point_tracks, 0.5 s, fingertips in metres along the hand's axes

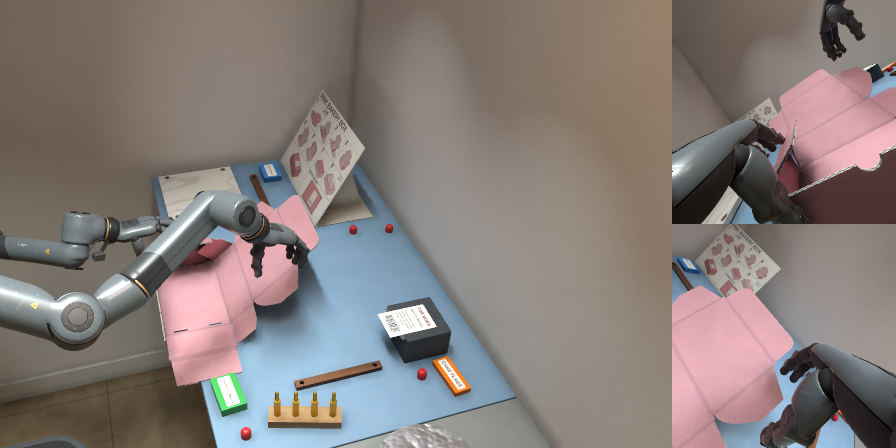R -134 88 1540, -4 80 60, 79 -34 51, 73, tips 17 2 124, 28 92 124, 6 91 124, -17 92 121. L -423 68 1741, 46 61 65, -78 63 -4, 96, tips 17 13 122, 29 -106 123, 6 -107 125, -18 -107 121. Base. Camera 2059, 4 -80 -60
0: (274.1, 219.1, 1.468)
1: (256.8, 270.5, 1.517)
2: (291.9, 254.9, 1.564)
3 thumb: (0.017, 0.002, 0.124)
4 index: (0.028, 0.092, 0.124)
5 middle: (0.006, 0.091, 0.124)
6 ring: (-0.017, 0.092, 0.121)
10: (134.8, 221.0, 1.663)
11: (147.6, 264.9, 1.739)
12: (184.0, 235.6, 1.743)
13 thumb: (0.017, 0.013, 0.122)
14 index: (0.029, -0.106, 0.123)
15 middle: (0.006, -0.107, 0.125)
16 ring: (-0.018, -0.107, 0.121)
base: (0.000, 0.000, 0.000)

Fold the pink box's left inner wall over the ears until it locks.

0: (278.0, 217.5, 1.471)
1: (261.0, 268.9, 1.520)
2: (296.0, 253.2, 1.566)
4 index: (0.027, 0.092, 0.124)
10: (135.0, 221.3, 1.666)
11: (149.1, 263.8, 1.742)
12: (182.3, 237.3, 1.746)
13 thumb: (0.017, 0.008, 0.123)
14 index: (0.028, -0.102, 0.125)
